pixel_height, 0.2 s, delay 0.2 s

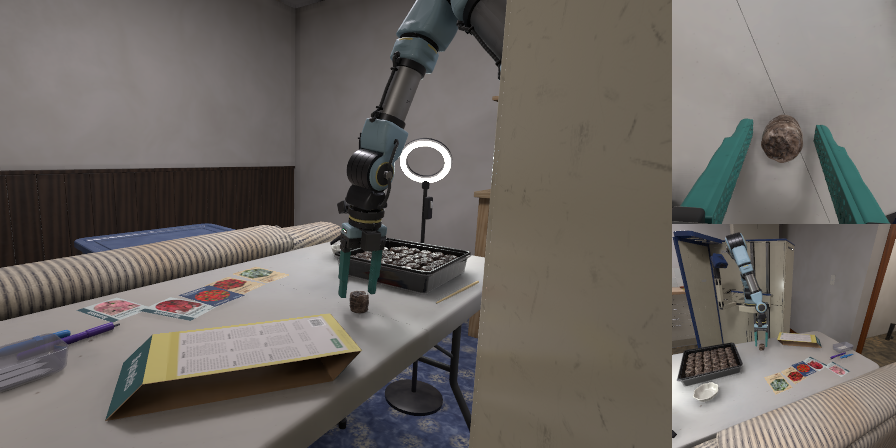R 49 270 788, -6 99 13, 92 1 40, 55. Camera 313, 0 17 99, 100 -2 0

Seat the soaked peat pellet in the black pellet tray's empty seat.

R359289043500500500500
